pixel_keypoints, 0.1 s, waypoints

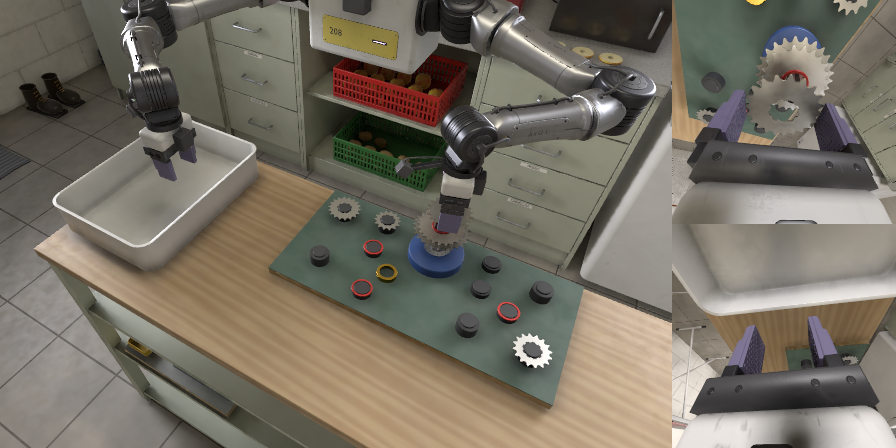R -331 -124 982, 0 69 72, 45 -64 62, 55. L 222 -29 909, 0 70 72, 25 -69 68, 86. Base. Camera 813, 0 -69 -72

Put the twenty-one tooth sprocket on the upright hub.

R326336499330425500353395499 L621405523611453517606501527 B500500500
